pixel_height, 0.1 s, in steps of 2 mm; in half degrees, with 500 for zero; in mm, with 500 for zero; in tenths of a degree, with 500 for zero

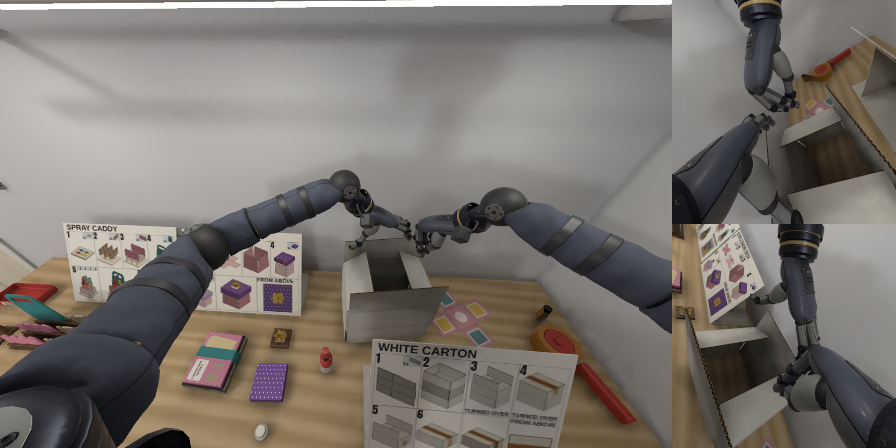R 233 432 416, 0 100 0, -63 0 78, 0, tips 14 51 121, 22 47 124, 6 52 125, -13 51 121, -28 53 110. L 124 443 453, 0 100 0, -97 1 -25, 96, tips 15 36 106, 21 -130 107, 4 -131 108, -12 -131 105, -31 -125 83. Base. Camera 1565, 0 63 78, 100 0 0

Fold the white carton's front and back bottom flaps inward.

R422254566500504500500t506526484i497484491m499489495r500501500l500500500 L379245560500501500500t499500501i500500501m500500500r500500500l500500500
